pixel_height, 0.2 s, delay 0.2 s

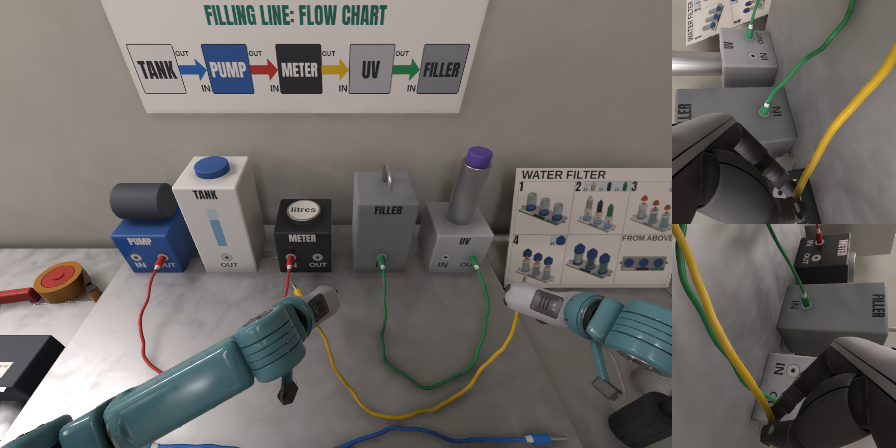R 356 498 348, 36 73 58, -85 0 53, 0, tips 14 37 125, 17 56 127, 7 44 66. L -57 505 345, -37 73 57, -84 0 -54, 0, tips 14 -37 125, 16 -56 126, 7 -45 64. Base. Head 0 41. Camera 600, 0 66 75, 100 0 0

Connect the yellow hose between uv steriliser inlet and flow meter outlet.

R485290097496466502501t501510497i501490497m500500499 L311285101495535498500t501490497i501508497m500500501 B500500500
